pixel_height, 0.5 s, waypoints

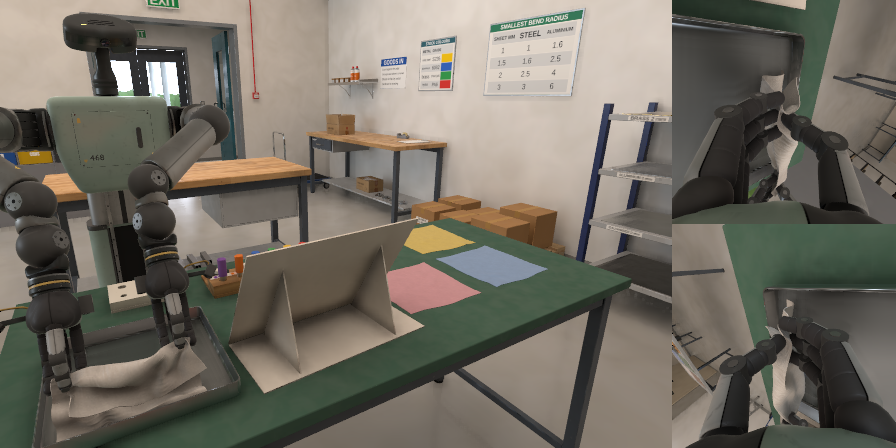R -445 447 570, 28 85 -45, -43 53 73, 1, tips 0 -7 143, 23 4 144, 0 12 147, -23 6 145. L -291 432 666, 27 84 -46, 42 -53 -73, 0, tips 0 6 143, 23 -9 145, 0 -12 146, -23 -7 145. Base. Camera 537, 0 30 95, 100 0 0

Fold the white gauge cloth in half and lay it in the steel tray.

R067383068500500500499t500506498i500500500m500492497r500498499 L177345075500500500500t500495498i500502499m500505498r500500499
